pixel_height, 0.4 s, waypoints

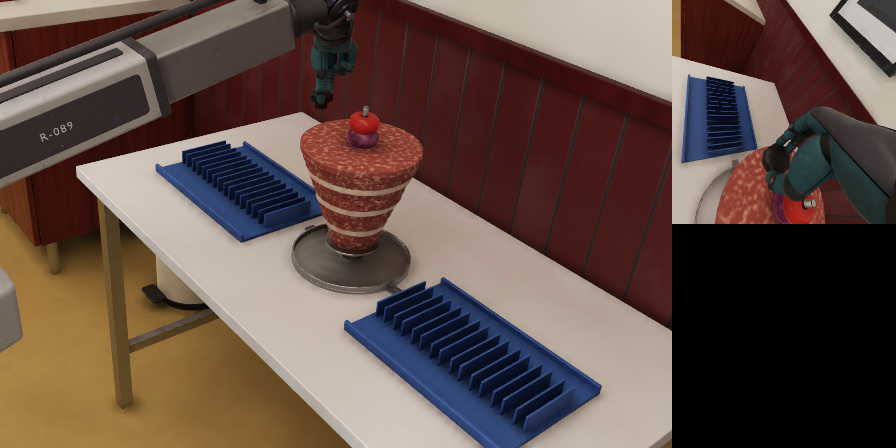R 17 541 1366, 0 100 -1, 10 1 99, 35, tips 15 20 122, 24 70 123, 6 68 123, -8 29 65, -17 31 56. Base. Camera 886, 4 52 86, 100 -7 0

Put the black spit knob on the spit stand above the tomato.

R361076386501490500486t502519495i499488498m500491497r500500500l501500501 B500501500
